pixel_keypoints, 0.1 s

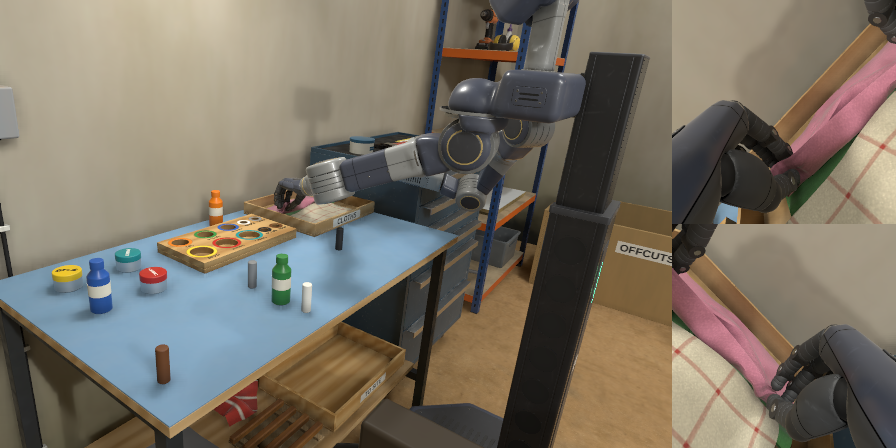R -45 -97 1645, -43 72 54, -81 -58 13, 0, tips 17 38 122, 21 56 124, 4 46 126, -12 47 121, -28 88 110. L -157 -57 1518, -43 72 54, 52 69 -50, 0, tips 16 -40 123, 21 -54 125, 4 -52 125, -12 -47 122, -27 -49 110. Base. Camera 501, 7 -94 -33

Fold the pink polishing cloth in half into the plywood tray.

R502417499t499506498i500498499m500496498l500501500 L465429499453476499450470499t500487495i500509497m500504498r500500500l500500500 B500500500
